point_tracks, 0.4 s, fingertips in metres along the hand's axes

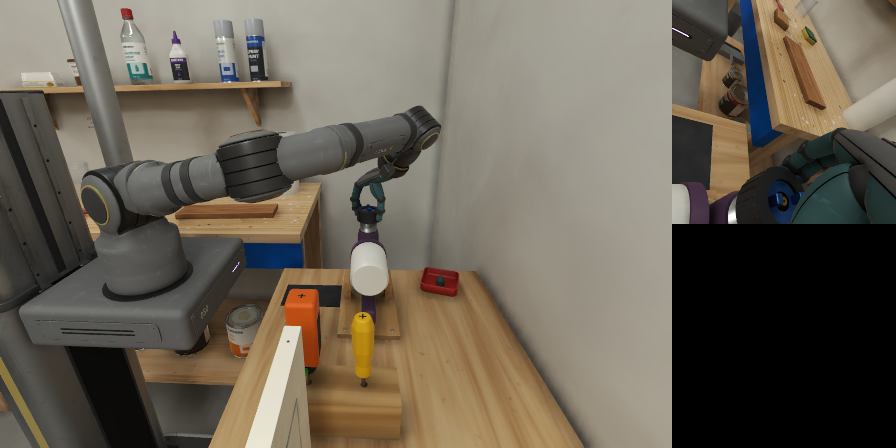R 72 -24 737, 3 92 39, -70 -26 67, 45, tips 12 10 105, 18 68 105, 4 68 105. Base. Camera 486, -2 -92 -38
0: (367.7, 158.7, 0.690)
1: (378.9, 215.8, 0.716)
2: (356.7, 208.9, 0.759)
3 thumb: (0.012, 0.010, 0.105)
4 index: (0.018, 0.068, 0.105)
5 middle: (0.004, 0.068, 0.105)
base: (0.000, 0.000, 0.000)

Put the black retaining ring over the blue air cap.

0: (367.5, 161.0, 0.692)
1: (376.0, 217.0, 0.723)
2: (359.0, 211.6, 0.756)
3 thumb: (0.014, 0.035, 0.100)
4 index: (0.017, 0.053, 0.104)
5 middle: (0.004, 0.058, 0.103)
